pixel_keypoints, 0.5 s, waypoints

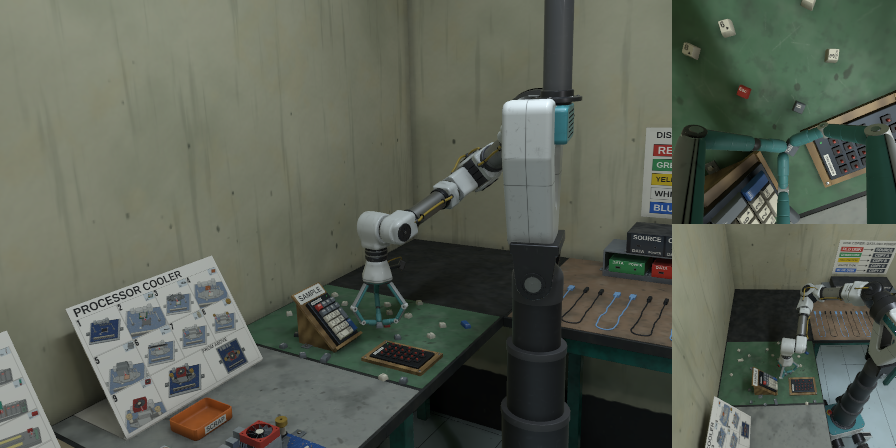R 118 289 1701, 5 97 24, 0 24 -97, 9, tips 0 -3 167, 14 7 167, -13 6 167. Base. Camera 724, -6 -97 -24

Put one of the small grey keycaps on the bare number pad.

R542608462542670459546674466t500499499i497499499m502500499
